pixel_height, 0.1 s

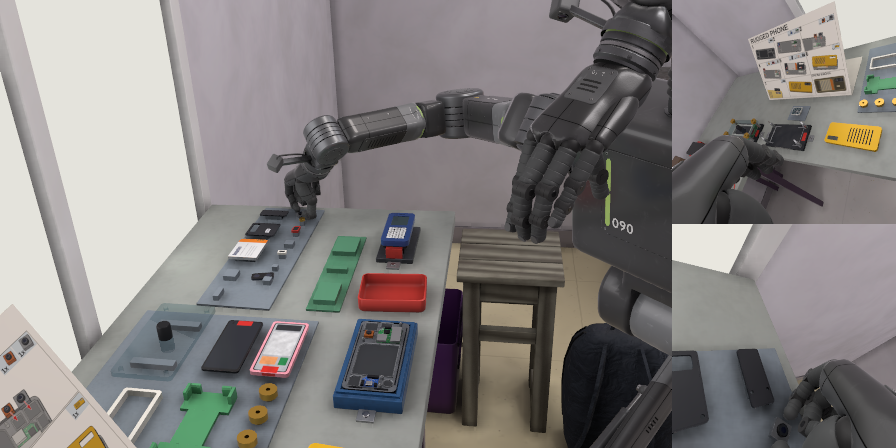R -116 657 1361, 0 100 0, -51 0 86, 10, tips 17 29 106, 18 64 108, 6 44 74, -10 41 66, -22 39 60. L 199 317 645, 0 100 0, 84 0 55, 96, tips 15 12 123, 21 -106 124, 4 -106 125, -13 -107 122, -28 -104 102. Base. Camera 660, -3 45 89, 100 7 0

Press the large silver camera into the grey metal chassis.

R302215004500500500494t500504500i500495500m500500500l500500500 L559204343500500500500 B500500500
